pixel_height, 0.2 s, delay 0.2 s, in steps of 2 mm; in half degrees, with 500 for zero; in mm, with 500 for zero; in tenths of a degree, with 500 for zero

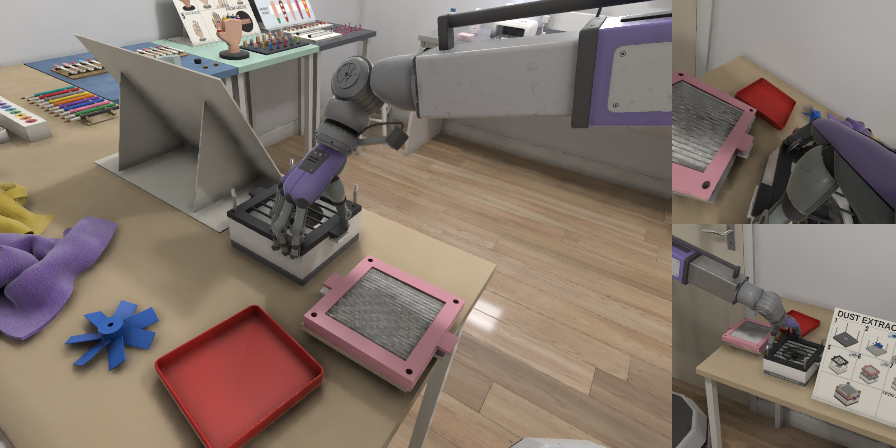R -12 384 501, 8 99 -6, -74 2 -67, 92, tips 15 -11 122, 22 95 121, 4 97 123, -13 103 120, -28 95 102. Base. Camera 1216, 3 58 81, 100 -5 0

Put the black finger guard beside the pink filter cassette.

R317234418504497504485t504556494i499483502m501482500r500494502l500500500
